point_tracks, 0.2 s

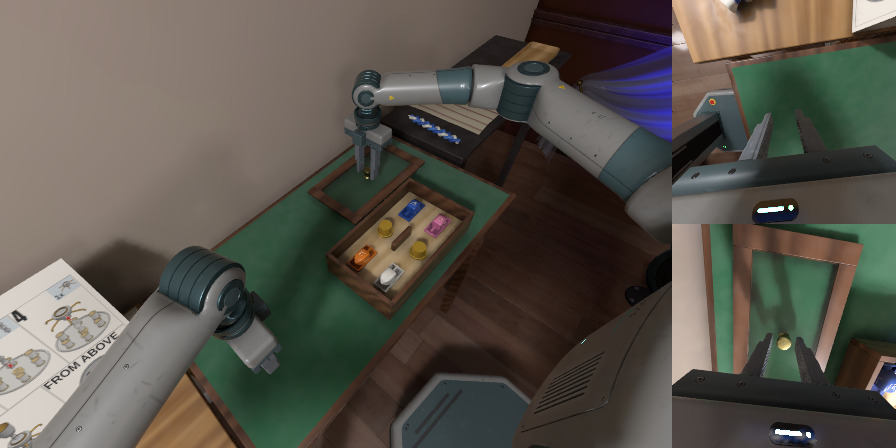R 94 -159 973, 7 62 78, 72 51 -47, 40. L -128 227 561, 7 62 78, -72 -51 47, 42. Base. Camera 702, -7 -62 -78
0: (366.6, 137.2, 0.879)
1: (358.8, 165.8, 0.987)
2: (374.1, 174.5, 0.959)
10: (240.9, 328.3, 0.468)
11: (250.9, 341.4, 0.576)
12: (272.7, 366.3, 0.547)
base: (0.000, 0.000, 0.000)

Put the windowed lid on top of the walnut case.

0: (366.8, 137.3, 0.879)
1: (364.0, 168.8, 0.977)
2: (369.1, 171.6, 0.968)
10: (240.9, 328.3, 0.468)
11: (250.9, 341.4, 0.576)
12: (272.6, 366.3, 0.547)
